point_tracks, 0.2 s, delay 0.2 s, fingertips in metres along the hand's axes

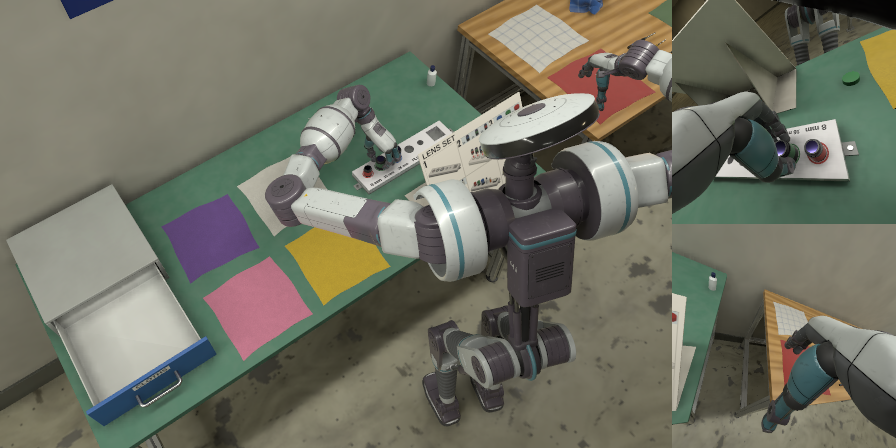R 811 -427 1953, 5 54 84, -14 -83 54, 119, tips 21 -14 152, 30 130 154, 6 130 155. L 153 -217 2122, 4 53 85, -84 -43 32, 27, tips 22 -33 153, 30 -81 154, 6 -80 154. Base. Camera 1742, -5 -53 -85
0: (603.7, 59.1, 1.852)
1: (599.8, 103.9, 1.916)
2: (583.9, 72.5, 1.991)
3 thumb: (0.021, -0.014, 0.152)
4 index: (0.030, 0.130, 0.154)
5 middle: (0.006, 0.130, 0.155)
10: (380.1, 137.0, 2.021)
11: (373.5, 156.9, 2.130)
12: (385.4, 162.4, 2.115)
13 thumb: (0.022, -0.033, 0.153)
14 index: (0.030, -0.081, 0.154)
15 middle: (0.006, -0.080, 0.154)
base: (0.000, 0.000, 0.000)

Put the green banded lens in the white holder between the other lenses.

0: (603.8, 58.9, 1.852)
1: (599.8, 103.8, 1.916)
2: (583.9, 72.3, 1.990)
10: (380.1, 137.0, 2.021)
11: (372.3, 156.4, 2.131)
12: (386.6, 163.0, 2.113)
13 thumb: (0.022, -0.027, 0.153)
14 index: (0.030, -0.088, 0.155)
15 middle: (0.006, -0.087, 0.154)
